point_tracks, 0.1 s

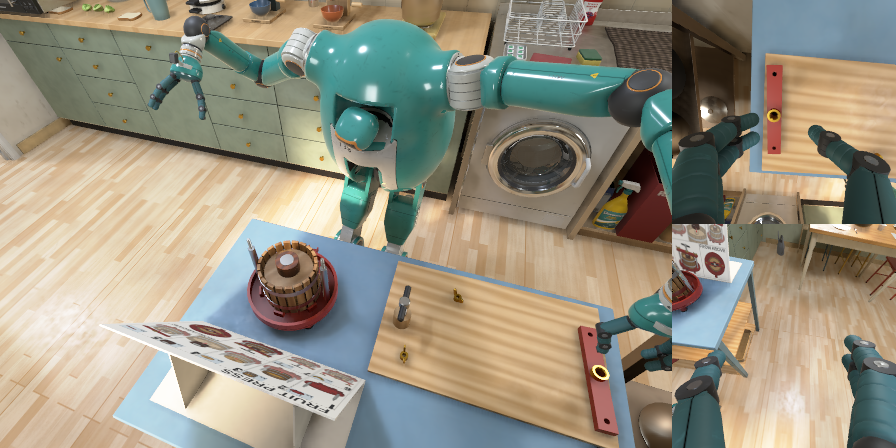R -456 -332 1038, -23 97 0, -97 -23 6, 126, tips 0 -75 146, 12 74 147, -12 74 147. L 504 223 622, 2 73 68, -95 -19 24, 53, tips 0 36 145, 12 -35 146, -12 -35 146. Base. Camera 1581, -5 -68 -73
0: (186.8, 67.6, 1.038)
1: (201.1, 113.4, 1.034)
2: (153.2, 102.6, 1.042)
3: (0.000, -0.075, 0.146)
4: (0.012, 0.074, 0.147)
5: (-0.012, 0.074, 0.147)
10: (669.2, 312.9, 0.540)
11: (602.6, 345.9, 0.631)
12: (651.2, 357.7, 0.614)
13: (0.000, 0.036, 0.145)
14: (0.012, -0.035, 0.146)
15: (-0.012, -0.035, 0.146)
base: (0.000, 0.000, 0.000)

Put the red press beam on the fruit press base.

0: (186.7, 67.7, 1.038)
1: (201.1, 113.5, 1.034)
2: (153.2, 102.7, 1.043)
10: (667.0, 325.6, 0.568)
11: (603.1, 352.0, 0.663)
12: (649.5, 362.6, 0.647)
14: (0.012, -0.035, 0.147)
